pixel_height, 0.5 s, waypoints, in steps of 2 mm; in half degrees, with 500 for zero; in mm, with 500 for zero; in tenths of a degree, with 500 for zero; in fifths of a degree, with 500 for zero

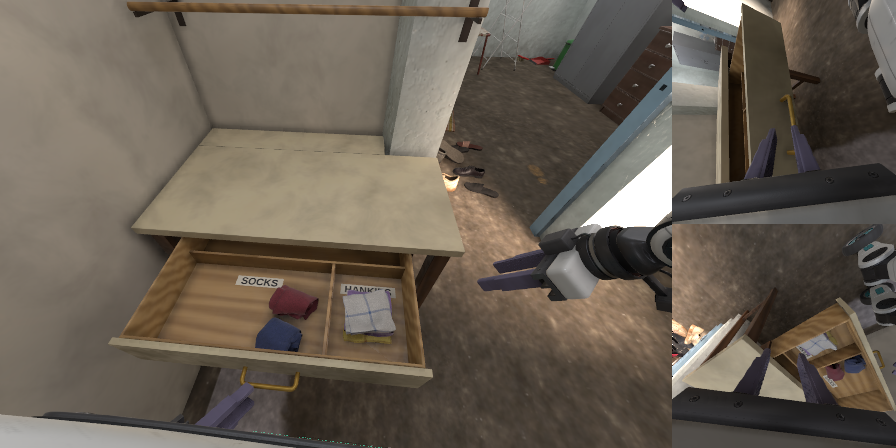R 314 442 253, -27 90 34, -77 1 -64, 50. L -192 649 77, 50 52 69, -6 82 -57, 27. Base. Head 6 49. Camera 1355, 0 75 66, 100 0 0

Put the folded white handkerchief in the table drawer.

R493274456 L256396339495499501500
